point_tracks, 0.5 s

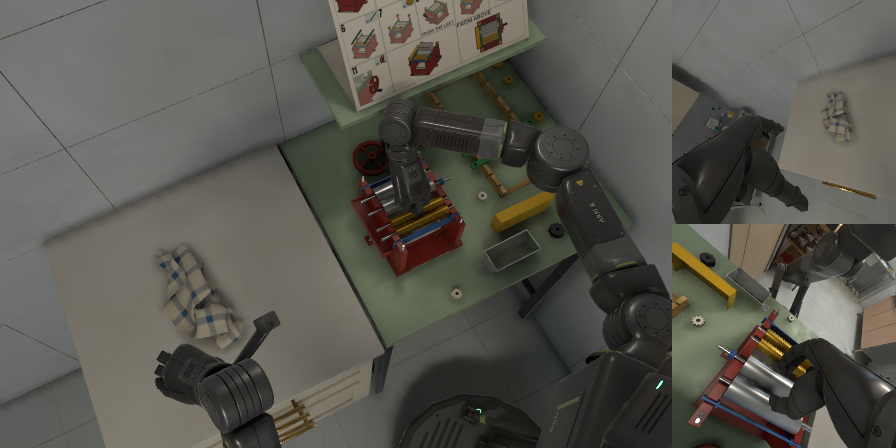R 164 -70 1338, -8 22 97, 44 88 -16, 40, tips 15 19 125, 24 74 126, 6 74 125, -10 40 66, -21 40 59. L -201 237 935, 3 42 91, 89 40 -22, 96, tips 15 12 123, 21 -106 124, 4 -106 125, -13 -107 122, -28 -104 102. Base. Camera 1329, -3 -42 -91
0: (420.2, 175.9, 1.221)
1: (402.2, 180.0, 1.342)
2: (414.3, 203.3, 1.333)
3: (0.015, 0.019, 0.125)
4: (0.024, 0.074, 0.126)
5: (0.006, 0.074, 0.125)
6: (-0.010, 0.040, 0.066)
7: (-0.021, 0.040, 0.059)
10: (187.2, 357.6, 0.826)
11: (238.7, 390.8, 0.922)
12: (176.3, 357.2, 0.948)
13: (0.015, 0.012, 0.123)
14: (0.021, -0.106, 0.124)
15: (0.004, -0.106, 0.125)
16: (-0.013, -0.107, 0.122)
17: (-0.028, -0.104, 0.102)
base: (0.000, 0.000, 0.000)

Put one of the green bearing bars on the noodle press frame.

0: (428.1, 162.5, 1.205)
1: (416.8, 167.9, 1.327)
2: (420.9, 189.1, 1.318)
3: (0.015, 0.025, 0.125)
4: (0.024, 0.068, 0.126)
5: (0.007, 0.069, 0.126)
10: (187.0, 357.9, 0.826)
11: (238.5, 391.0, 0.922)
12: (176.1, 357.4, 0.947)
